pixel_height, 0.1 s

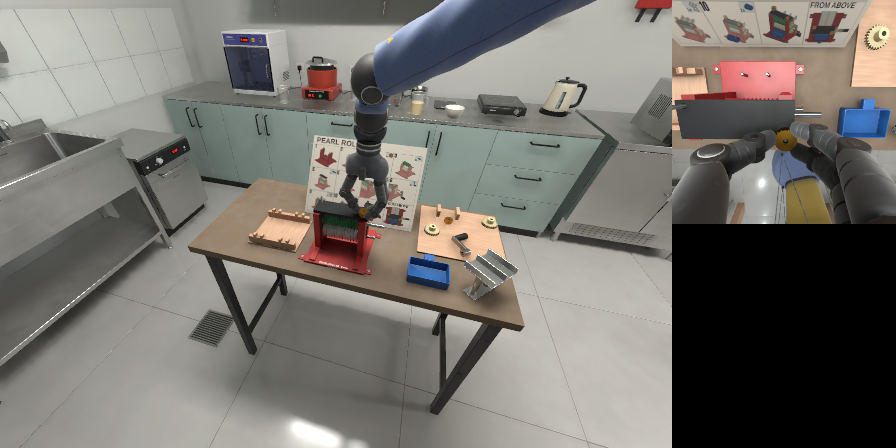R 78 456 625, 0 100 1, 94 1 -34, 16, tips 0 -21 176, 15 17 177, -15 19 177. Base. Head 2 39. Camera 649, 0 63 77, 100 0 0

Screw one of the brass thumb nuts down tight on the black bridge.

R363208194500550500485t500525488i500483493m500483493 B500500500
